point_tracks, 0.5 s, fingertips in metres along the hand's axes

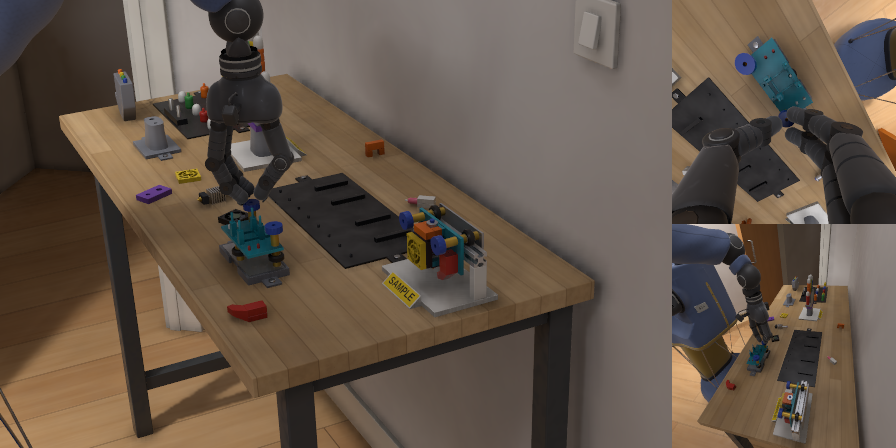R -126 -55 1679, 5 90 43, -97 -6 24, 4, tips 0 -14 176, 15 13 178, -15 12 178. Base. Camera 759, -5 -90 -42
0: (244.0, 110.6, 1.628)
1: (258.8, 186.7, 1.676)
2: (243.6, 185.9, 1.682)
3 thumb: (0.000, -0.014, 0.176)
4 index: (0.015, 0.013, 0.178)
5 middle: (-0.015, 0.012, 0.178)
base: (0.000, 0.000, 0.000)

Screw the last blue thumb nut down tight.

0: (243.7, 112.8, 1.632)
1: (258.4, 186.2, 1.688)
2: (243.7, 190.1, 1.678)
5 middle: (-0.015, 0.013, 0.179)
